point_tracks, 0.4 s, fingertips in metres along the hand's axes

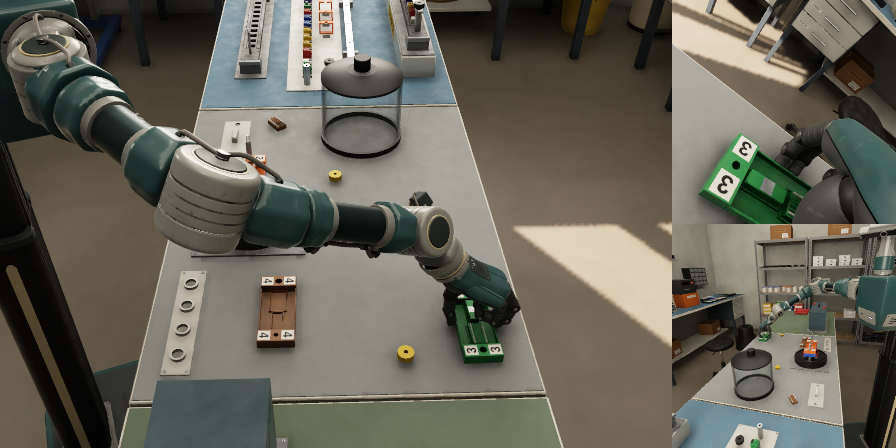R 217 146 1090, 0 77 64, 100 -3 4, 53, tips 15 12 124, 24 80 125, 6 80 125, -10 40 64, -21 39 58. Base. Camera 832, 0 -76 -65
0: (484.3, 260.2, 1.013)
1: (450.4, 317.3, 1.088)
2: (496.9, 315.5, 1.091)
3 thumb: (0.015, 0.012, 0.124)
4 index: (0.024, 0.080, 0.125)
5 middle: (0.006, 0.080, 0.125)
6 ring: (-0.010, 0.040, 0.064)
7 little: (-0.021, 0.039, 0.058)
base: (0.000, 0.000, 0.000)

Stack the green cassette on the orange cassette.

0: (472.3, 211.2, 0.974)
1: (442.9, 270.6, 1.056)
2: (481.4, 275.1, 1.048)
3 thumb: (0.016, 0.034, 0.121)
4 index: (0.023, 0.067, 0.124)
5 middle: (0.006, 0.068, 0.123)
6 ring: (-0.009, 0.040, 0.060)
7 little: (-0.020, 0.039, 0.054)
